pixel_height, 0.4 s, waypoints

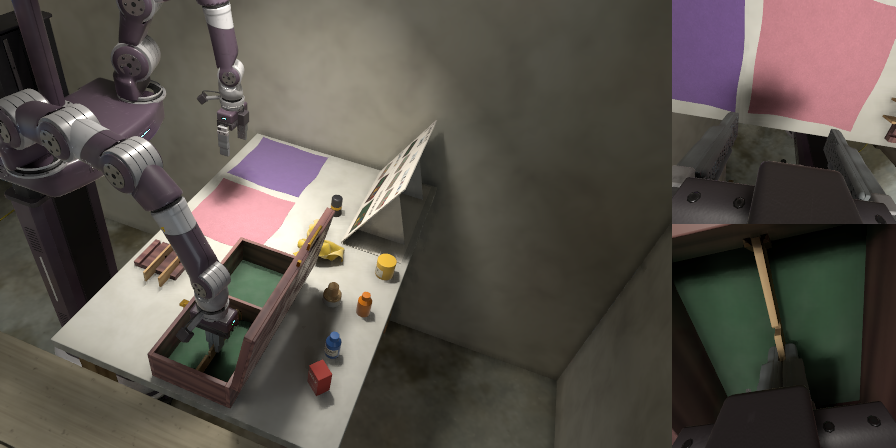R -173 1022 712, 1 100 1, 94 0 -35, 5. L -217 849 1303, 1 100 0, -36 0 -93, 94. Base. Camera 1060, 7 66 75, 99 -11 0

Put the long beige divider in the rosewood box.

R216343033500501499495 L233142211500499501500 B500500500
